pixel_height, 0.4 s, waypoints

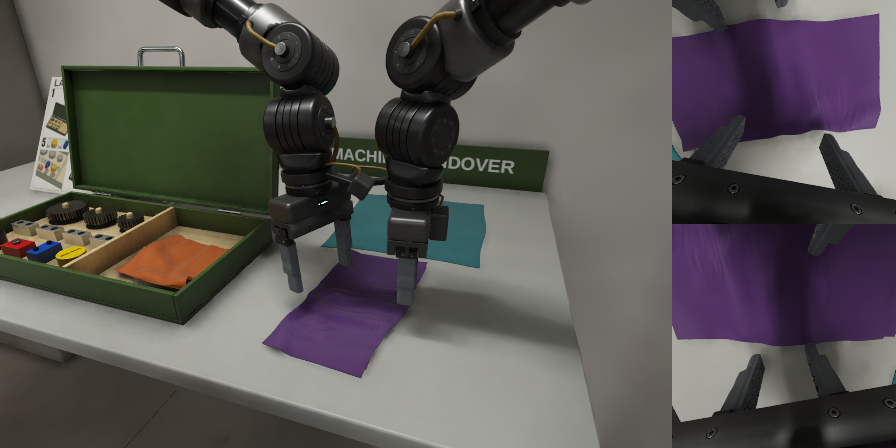R 90 320 486, 0 100 0, 24 0 97, 47. L -29 319 526, 10 99 -7, -73 2 -69, 85. Base. Camera 367, -1 42 91, 100 2 0

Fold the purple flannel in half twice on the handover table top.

R393301048500468500497 L327259049503533501491 B500500500
